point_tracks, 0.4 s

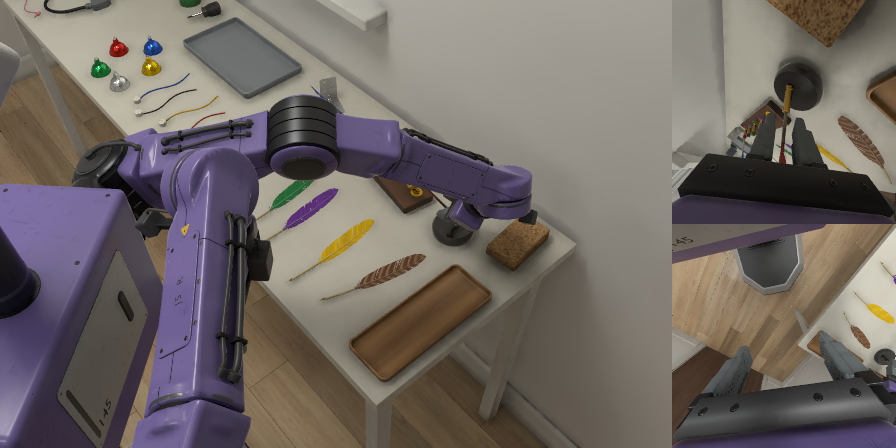R -114 101 793, 4 65 76, 10 -76 65, 94. L 208 -30 1185, -22 9 97, -48 86 -19, 26. Camera 965, -4 -65 -76
0: (224.5, 244.1, 0.702)
1: (231.4, 347.1, 0.756)
2: (250.0, 268.4, 0.829)
10: (478.0, 198.1, 1.068)
11: (443.5, 217.1, 1.180)
12: (454.8, 195.6, 1.189)

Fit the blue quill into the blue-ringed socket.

0: (224.3, 244.1, 0.702)
1: (231.3, 347.1, 0.756)
2: (249.8, 268.5, 0.829)
10: (492.7, 188.9, 1.030)
11: (456.5, 210.2, 1.143)
12: (467.7, 187.9, 1.151)
